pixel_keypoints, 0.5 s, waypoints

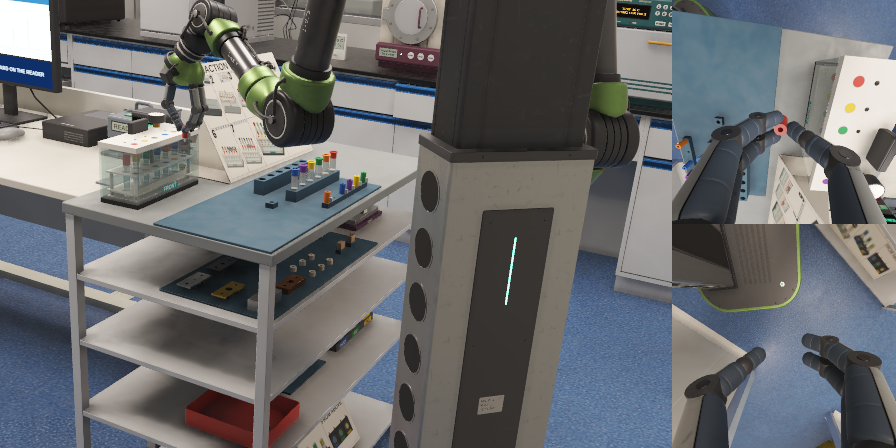R 362 195 1696, -6 94 33, -32 -33 89, 39, tips 0 -29 145, 12 28 147, -12 28 147. L -324 -213 1716, -6 94 33, -91 -18 37, 3, tips 0 11 146, 12 -10 148, -12 -10 147. Base. Camera 1435, 7 -94 -33

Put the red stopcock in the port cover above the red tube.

R677558500677646498661626502t500500500 L290257495289341494295342496t500497500i500503499m500502499 B500500500
